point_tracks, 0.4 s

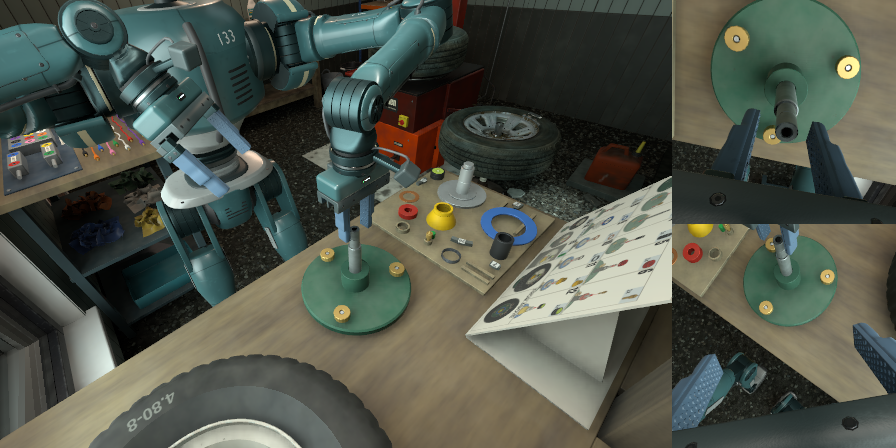R -159 -91 476, 59 62 52, -5 67 -74, 110. L 33 5 536, 6 75 66, -74 47 -48, 41. Base. Camera 526, -6 -75 -66
0: (160.7, 97.9, 0.413)
1: (241.5, 142.8, 0.524)
2: (215.9, 188.4, 0.428)
10: (353.2, 164.7, 0.457)
11: (341.5, 234.6, 0.522)
12: (366.8, 217.6, 0.550)
base: (0.000, 0.000, 0.000)

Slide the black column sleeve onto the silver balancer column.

0: (160.4, 97.7, 0.413)
1: (241.4, 142.6, 0.524)
2: (215.7, 188.3, 0.427)
10: (401.8, 147.7, 0.456)
11: (382.2, 221.6, 0.518)
12: (408.9, 202.1, 0.553)
